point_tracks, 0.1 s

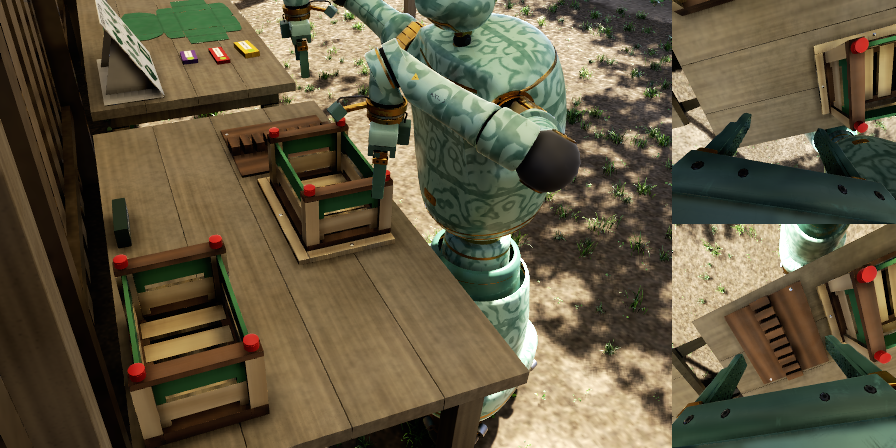R -87 -412 1640, 6 80 59, 16 58 -80, 110. L 78 -85 1154, -4 80 59, 11 -58 80, 88. Base. Camera 869, 0 -81 -59
0: (296.8, 16.6, 1.569)
1: (298.3, 53.8, 1.692)
2: (304.5, 72.8, 1.588)
10: (384.2, 116.1, 1.083)
11: (379.9, 160.9, 1.198)
12: (376.5, 192.3, 1.111)
base: (0.000, 0.000, 0.000)

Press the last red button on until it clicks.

0: (297.9, 15.1, 1.577)
1: (300.1, 52.1, 1.700)
2: (304.8, 71.2, 1.596)
10: (384.3, 116.0, 1.083)
11: (379.9, 160.9, 1.198)
12: (376.6, 192.3, 1.111)
